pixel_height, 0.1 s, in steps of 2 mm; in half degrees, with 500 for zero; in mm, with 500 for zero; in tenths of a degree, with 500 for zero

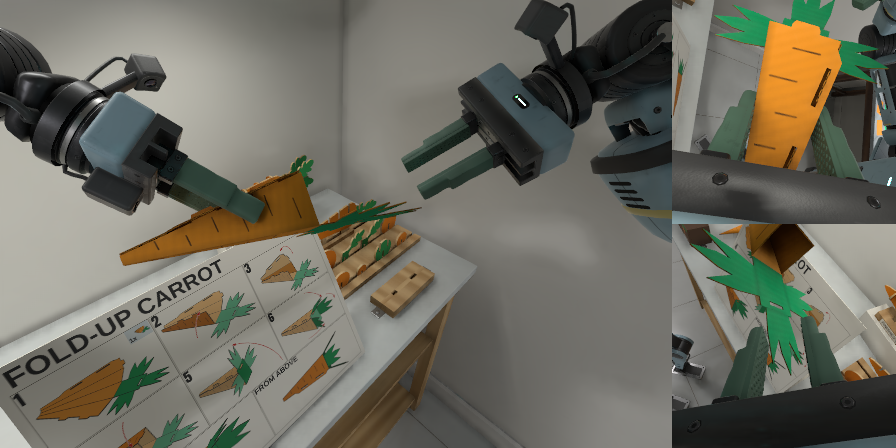R 92 161 310, -84 53 -9, -32 -35 88, 29. L -92 175 258, 79 61 5, 50 -60 -62, 45. Base. Camera 1351, 0 59 81, 100 0 0

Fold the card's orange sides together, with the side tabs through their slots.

R431190585511498509500 L245214587483497495490 B500500500
